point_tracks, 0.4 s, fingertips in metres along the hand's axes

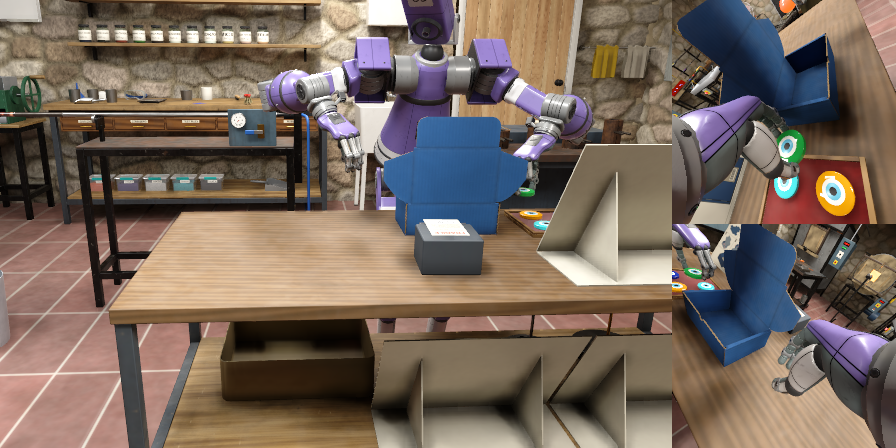R 41 -150 1402, 18 93 32, 51 19 -84, 24, tips 15 27 125, 21 66 125, 4 66 125, -12 67 122. L 477 -90 1406, 3 97 23, 82 -16 55, 52, tips 16 -14 124, 24 -81 125, 6 -80 125, -10 -42 56. Base. Camera 416, 1 -96 -29
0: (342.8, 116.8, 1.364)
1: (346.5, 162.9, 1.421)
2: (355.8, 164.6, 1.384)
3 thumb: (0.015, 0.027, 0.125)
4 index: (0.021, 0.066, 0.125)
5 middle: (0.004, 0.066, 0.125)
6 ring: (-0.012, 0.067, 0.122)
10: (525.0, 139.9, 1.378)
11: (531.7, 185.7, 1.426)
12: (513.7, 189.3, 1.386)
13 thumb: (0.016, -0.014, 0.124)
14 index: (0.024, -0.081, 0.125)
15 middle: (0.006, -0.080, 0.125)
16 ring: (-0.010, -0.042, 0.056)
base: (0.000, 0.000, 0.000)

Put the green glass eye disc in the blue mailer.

0: (342.7, 116.8, 1.365)
1: (346.4, 162.9, 1.421)
2: (355.8, 164.6, 1.384)
4 index: (0.021, 0.067, 0.125)
10: (486.2, 132.4, 1.387)
11: (492.6, 178.8, 1.428)
12: (475.9, 180.9, 1.401)
13 thumb: (0.017, -0.029, 0.122)
14 index: (0.023, -0.071, 0.124)
15 middle: (0.006, -0.075, 0.124)
16 ring: (-0.010, -0.042, 0.057)
